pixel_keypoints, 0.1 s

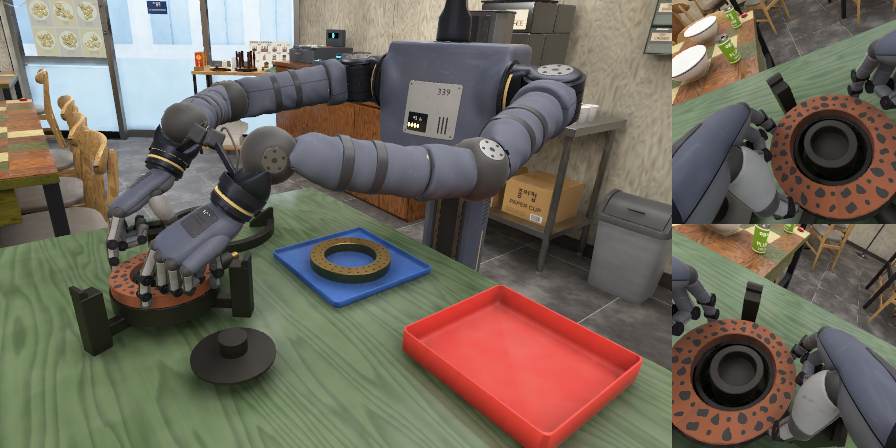R -287 53 691, 15 97 16, -78 22 -59, 52, tips 4 2 123, 11 93 125, 6 44 73, -10 41 65, -21 39 59. L -213 86 617, -23 79 57, 73 -25 64, 52, tips 3 -3 122, 11 -96 124, 6 -44 71, -10 -40 63, -21 -39 57. Camera 1194, 2 -92 -40

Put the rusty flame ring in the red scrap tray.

R301434487337544480300559491t512512501i504487501m500500497r500500497l501501498 L344481518360573510320592527t513488502i504515501m500500498r500500498l501500499
